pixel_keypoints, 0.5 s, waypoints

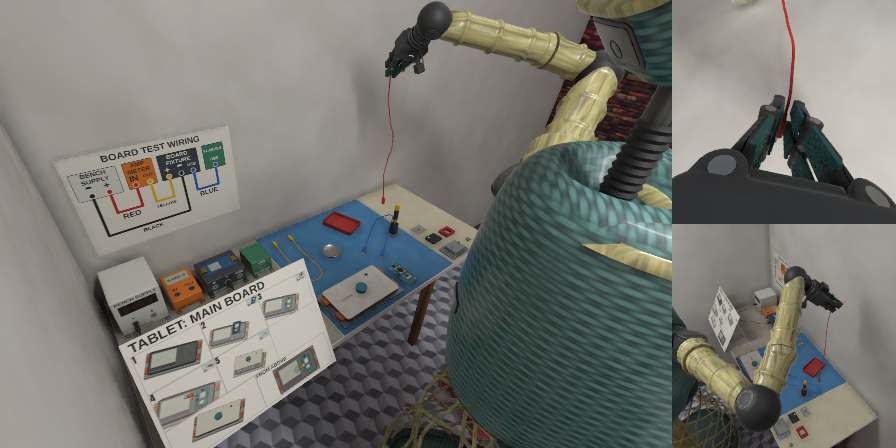R 181 -504 1118, -32 10 94, -95 -3 -32, 11. Base. Camera 853, 4 -81 -59

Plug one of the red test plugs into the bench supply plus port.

R574234498558266496551264499 B500500500
